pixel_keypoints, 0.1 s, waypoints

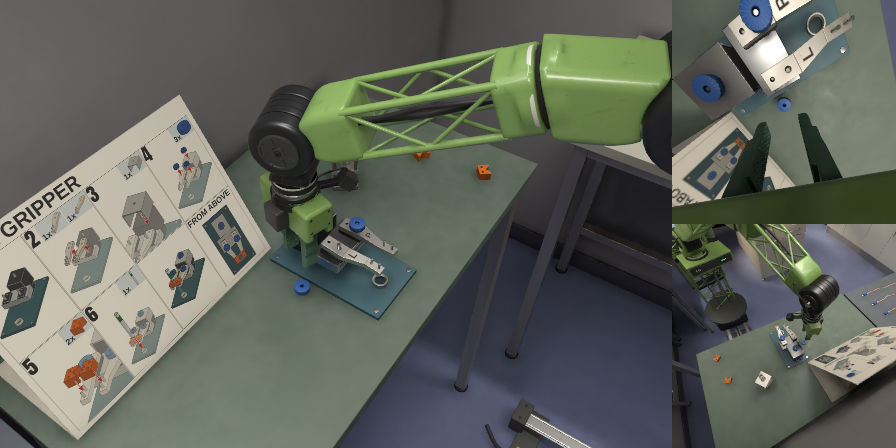R -54 47 990, 1 68 73, 62 57 -54, 37. Base. Camera 844, -1 -68 -73

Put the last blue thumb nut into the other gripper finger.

R459486525449554518479575528 B500500500
